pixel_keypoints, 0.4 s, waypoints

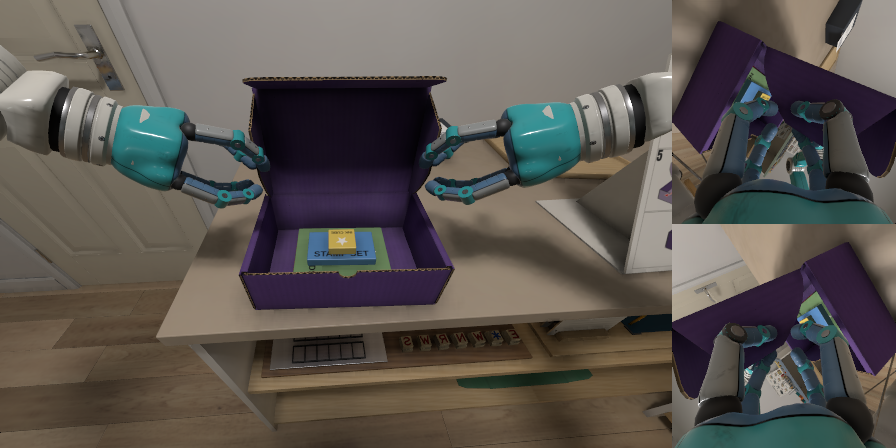R 126 -65 304, -75 15 64, -21 87 -45, 27, tips 0 -20 121, 20 0 123, 0 20 122, -21 0 123. L -106 -60 301, 75 16 65, -20 -87 44, 27, tips 0 20 122, 18 0 123, 0 -20 123, -22 0 124. Base. Head 0 41. Camera 305, 0 -75 -66

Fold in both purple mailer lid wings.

R723364578597392517607459504t500485502i506500500m500505501r495500500 L291363580415397520406459514t500511501i507500500m500495500r496500499 B500500500
